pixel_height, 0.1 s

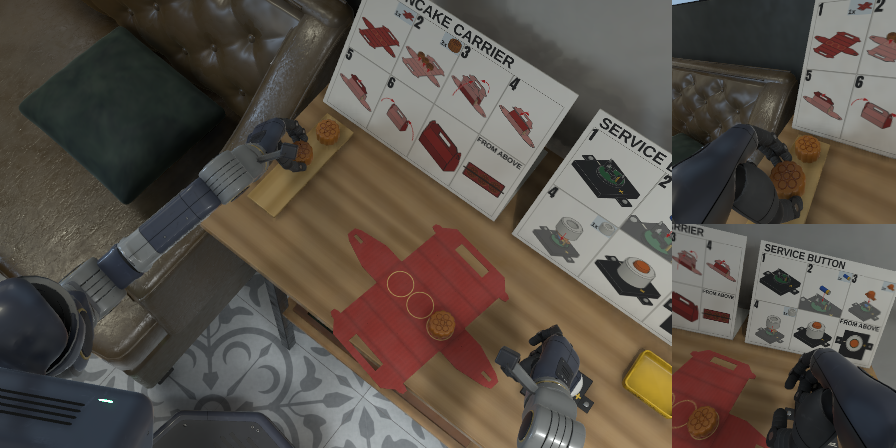R 303 1143 245, -27 91 32, 76 0 65, 14, tips 18 26 106, 17 68 107, 6 44 74, -10 40 66, -21 39 59. L -58 1231 642, 53 85 9, 10 4 -99, 41, tips 15 -18 124, 24 -74 125, 6 -74 125, -9 -40 58, -21 -40 53. Base. Camera 1291, 1 93 37, 100 -1 0

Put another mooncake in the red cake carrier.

R520349148500500500499t500500500i500500500m500500500r500500500l500500500 L309159078500504500486t500488498i499506499m500505499r499499498l500500499 B500500500
